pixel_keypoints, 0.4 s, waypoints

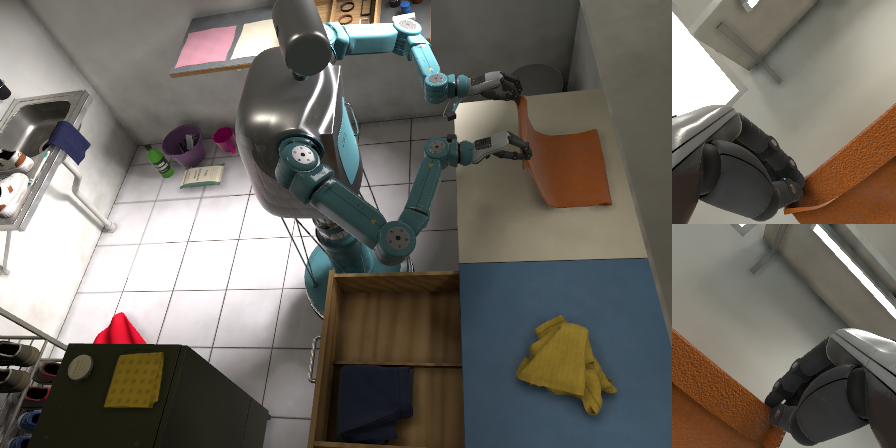R 485 -178 1348, 88 32 34, 46 -46 -76, 0, tips 12 46 122, 22 54 125, 4 56 125. L 506 -361 1472, 88 33 34, -46 46 76, 0, tips 15 -45 123, 22 -50 124, 4 -55 125. Base. Camera 2121, -24 -56 -79

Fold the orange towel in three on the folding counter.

R642377512674407515679402515t506525487i498481491m501491495 L637289512666320514671314515t503475487i497516491m501510495 B500500500
